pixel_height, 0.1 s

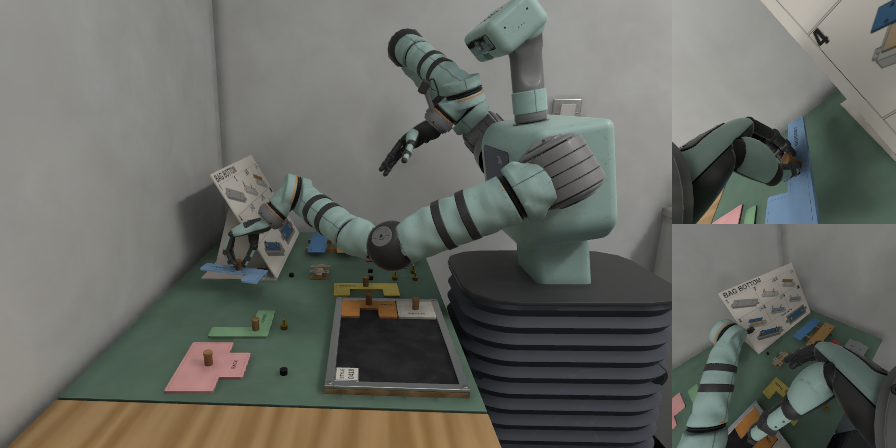R 123 131 1003, -54 70 -47, -34 33 88, 81, tips 13 -10 103, 18 89 104, 3 90 105. L -218 352 1010, -18 98 -4, 96 18 21, 7, tips 13 -30 105, 20 -49 105, 5 -49 105. Base. Camera 433, 0 25 97, 100 0 0

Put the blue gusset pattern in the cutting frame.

R393163302500500500500 L246262081500518500493t502489496i499505498m500504498 B500500500
